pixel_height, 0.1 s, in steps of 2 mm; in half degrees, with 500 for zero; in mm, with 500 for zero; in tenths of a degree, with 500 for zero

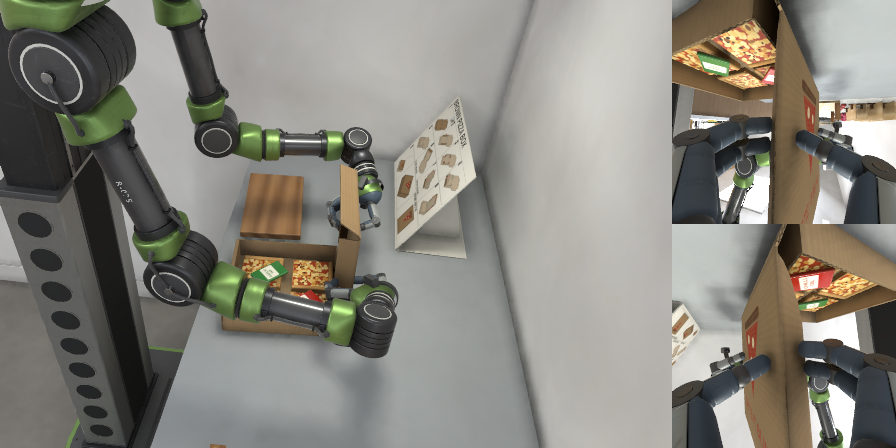R 99 862 839, -43 46 78, -87 2 -49, 28, tips 0 -21 128, 12 22 130, -12 26 131. L 101 863 1005, -37 48 -80, 89 -5 -44, 21, tips 0 20 129, 12 -18 130, -12 -19 131. Base. Camera 1828, 6 64 76, 100 -9 0

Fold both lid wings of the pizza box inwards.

R344280483500502500496t500500499i500499500m500496499 L344231482500500500498t500499500i500502500m500501500 B500500500
